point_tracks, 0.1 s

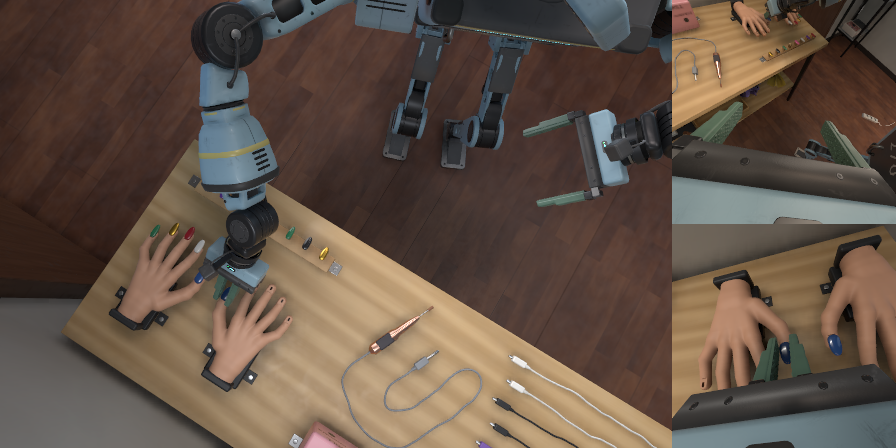R -226 146 1000, -38 70 60, -85 -52 7, 16. L 339 -95 827, -75 19 64, -15 -98 12, 110. Camera 1069, 0 -16 -99
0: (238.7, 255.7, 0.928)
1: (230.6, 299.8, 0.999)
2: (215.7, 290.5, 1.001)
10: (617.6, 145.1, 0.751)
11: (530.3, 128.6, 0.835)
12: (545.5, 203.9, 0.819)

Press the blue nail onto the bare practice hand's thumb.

0: (238.9, 256.1, 0.935)
1: (227.6, 297.8, 1.006)
2: (219.3, 292.6, 1.008)
10: (617.6, 145.2, 0.751)
11: (530.3, 128.7, 0.835)
12: (545.5, 204.0, 0.820)
